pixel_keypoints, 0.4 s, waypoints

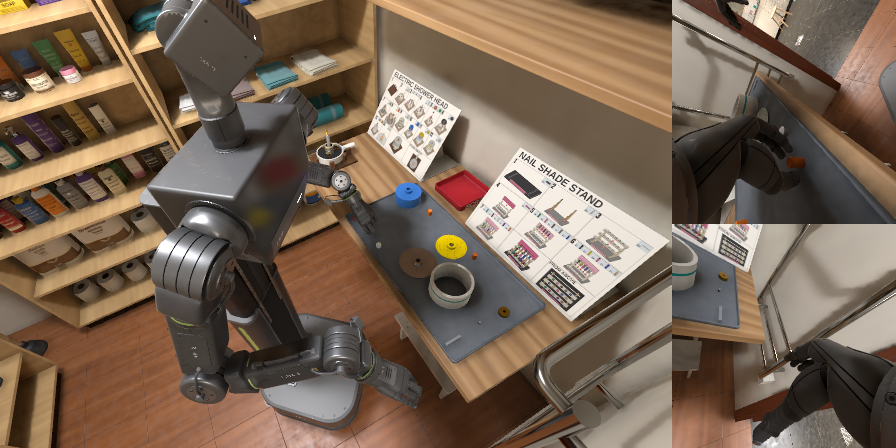R 127 352 723, 11 65 75, 96 14 -26, 81, tips 13 -10 103, 18 89 104, 3 90 105, -11 90 102, -24 88 86. L 116 13 1154, 44 48 76, -37 -67 64, 23, tips 12 -21 104, 20 -57 105, 5 -57 105, -8 -34 56, -18 -33 50. Base. Camera 925, -11 -65 -75

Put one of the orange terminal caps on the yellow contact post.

R557709500534727500579745500t500500500 L518481505530502501533511507t500499500i500500500m500501500r500500500l500500500 B500500500
